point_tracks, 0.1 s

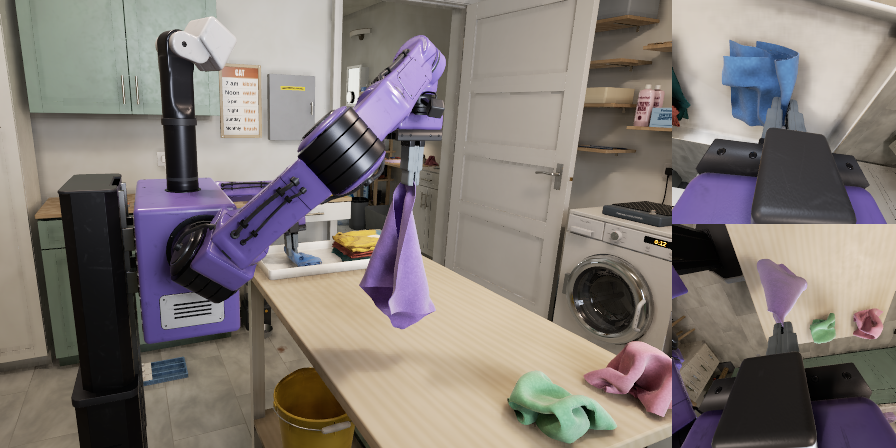R 142 -87 880, -3 97 25, 92 -7 39, 2. L -147 92 1539, 4 96 28, -92 15 -37, 10. Base. Camera 1357, 2 -97 -24
0: (414.0, 113.0, 0.850)
1: (404.3, 177.8, 0.875)
2: (414.1, 177.4, 0.884)
10: (288.5, 215.8, 1.506)
11: (286.7, 251.3, 1.533)
12: (295.3, 249.7, 1.545)
base: (0.000, 0.000, 0.000)

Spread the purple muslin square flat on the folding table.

0: (414.1, 113.0, 0.850)
1: (404.8, 177.8, 0.875)
2: (413.7, 177.5, 0.883)
10: (296.4, 200.9, 1.498)
11: (294.4, 236.6, 1.526)
12: (301.8, 235.8, 1.533)
